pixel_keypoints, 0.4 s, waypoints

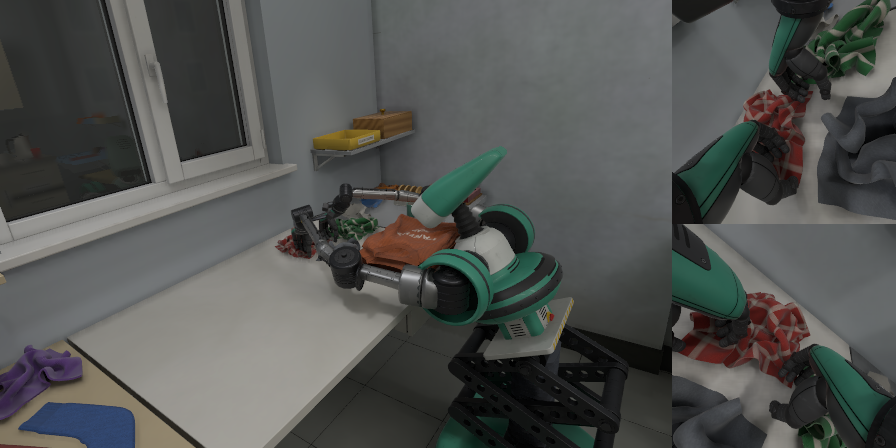R -23 59 1689, 14 94 31, -74 -11 66, 37, tips 15 21 124, 21 73 125, 4 73 125, -12 73 122, -28 75 109. L -107 106 1597, 8 93 37, 17 35 -92, 36, tips 15 -22 124, 21 -73 125, 4 -73 125, -12 -73 122, -27 -75 109. Base. Camera 1442, -9 -93 -35

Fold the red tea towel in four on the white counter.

R489481501499523501488521501t500501500i500500500m500500500r500501500l500501500 L469497500473545497471535504t500500500i500500500m500500500r500499500l500500500
